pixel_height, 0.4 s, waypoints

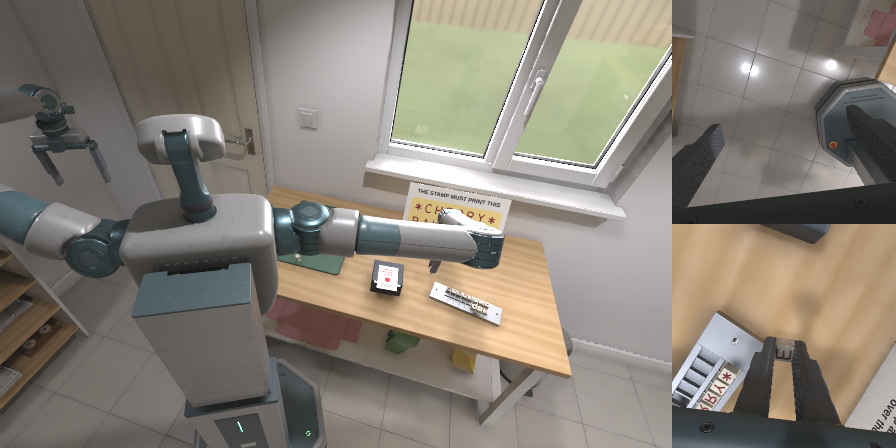R 429 1026 880, 0 100 0, 1 0 100, 18. L -783 655 893, 0 100 0, 98 0 18, 128. Base. Camera 1112, 3 67 74, 100 -4 0

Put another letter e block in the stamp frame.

R464289088500551500482 L083178457 B500500500
